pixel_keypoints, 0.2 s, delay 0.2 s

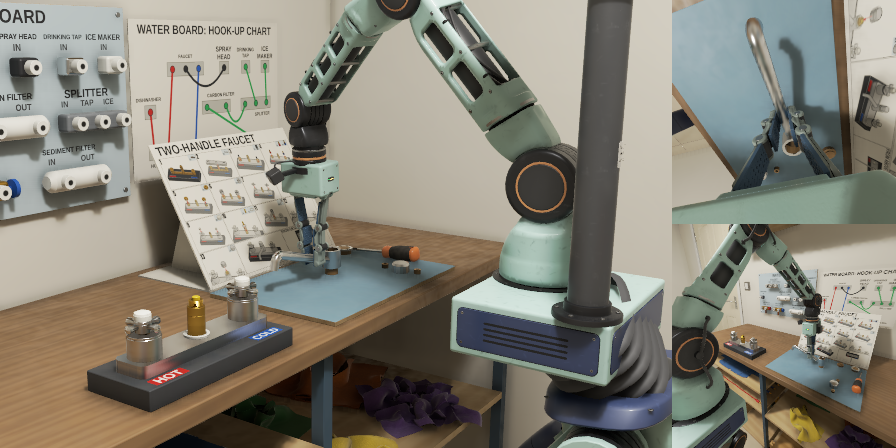R -44 58 1632, 3 96 27, -82 -13 56, 16. Base. Camera 467, 1 -98 -21

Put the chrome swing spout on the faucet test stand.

R472427490479520493470518487 B500500500
